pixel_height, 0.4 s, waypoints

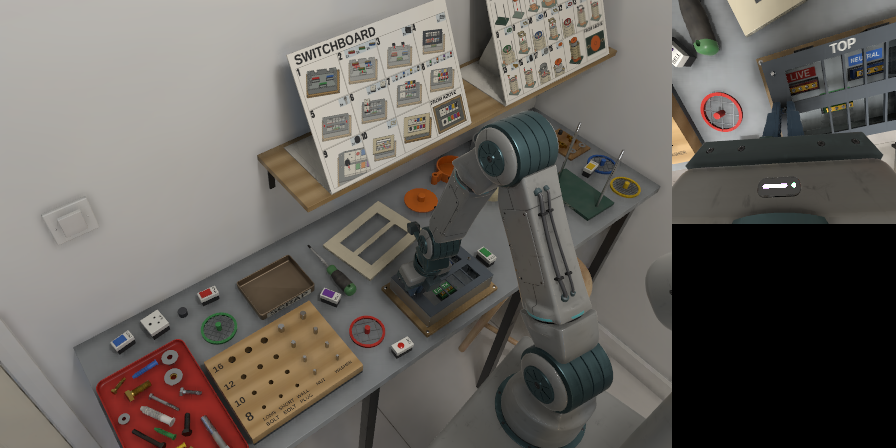R 191 1108 805, -11 98 17, 90 2 44, 8. Base. Camera 1182, 0 74 68, 100 0 0

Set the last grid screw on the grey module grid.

R414288074501500499515 B500500500
